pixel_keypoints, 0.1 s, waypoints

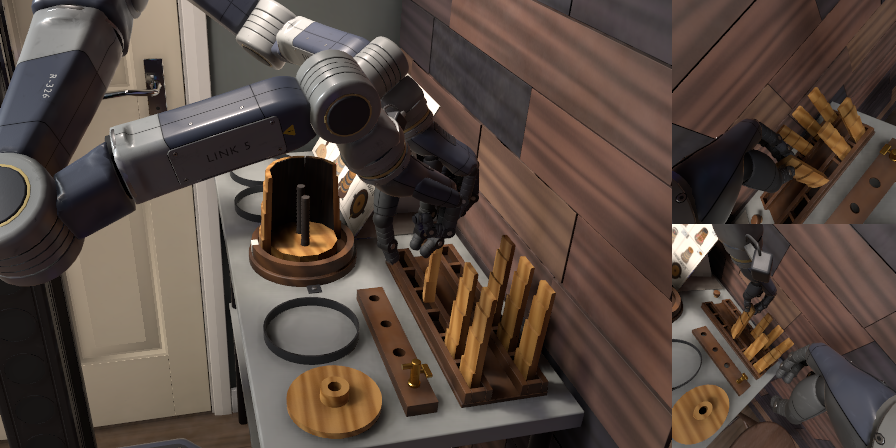R 83 27 818, -3 87 50, 84 -25 48, 26, tips 15 26 124, 24 67 125, 6 67 125, -10 40 66, -21 39 59. L 161 -15 1043, -2 87 50, -100 -7 7, 4, tips 15 -36 124, 24 -55 126, 6 -56 125, -10 -41 57, -21 -40 52. Base. Camera 703, 3 -87 -50

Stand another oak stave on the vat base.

R577393498555542501583527498t500500500i500500500r500500500l499501499 L606365512592474513605478510t502482494i498509497m499507496r499500499l500500500 B501500500
